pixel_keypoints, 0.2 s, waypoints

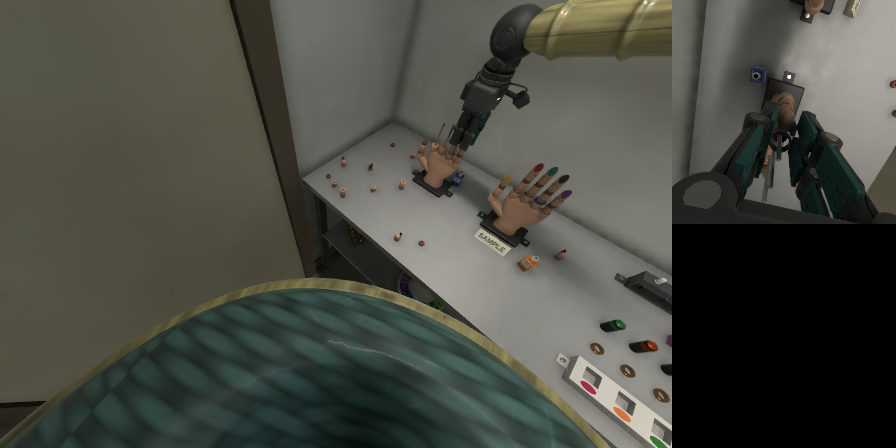R 344 -231 652, 0 56 83, -74 56 -38, 22. Camera 1367, 0 -56 -83

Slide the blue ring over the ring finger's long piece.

R648306506627370499624375511
